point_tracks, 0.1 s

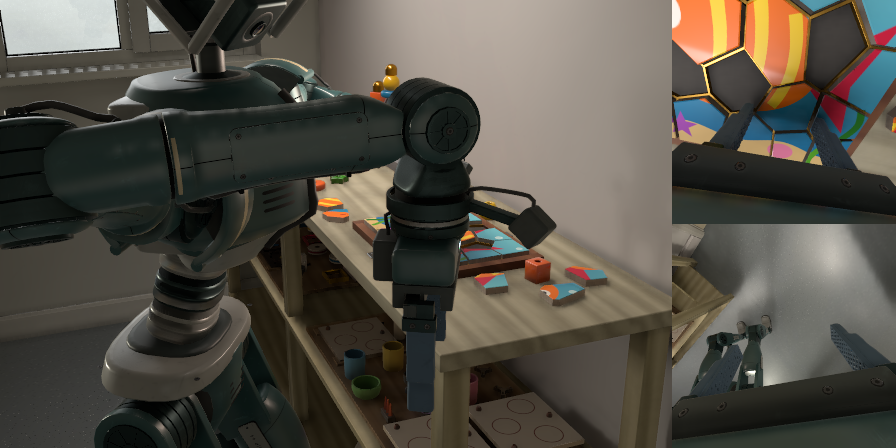R 80 117 675, 3 94 33, -21 33 -92, 110. L 194 30 1572, 3 94 33, 36 30 -88, 73. Base. Camera 597, -3 -94 -33
0: (428.5, 227.5, 0.635)
1: (433.8, 323.9, 0.735)
2: (419.2, 398.2, 0.615)
10: (431.9, 180.8, 1.532)
11: (442.4, 245.5, 1.531)
12: (420.6, 230.9, 1.613)
base: (0.000, 0.000, 0.000)

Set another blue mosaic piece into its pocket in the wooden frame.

10: (433.2, 173.5, 1.523)
11: (443.6, 238.7, 1.521)
12: (421.9, 224.2, 1.604)
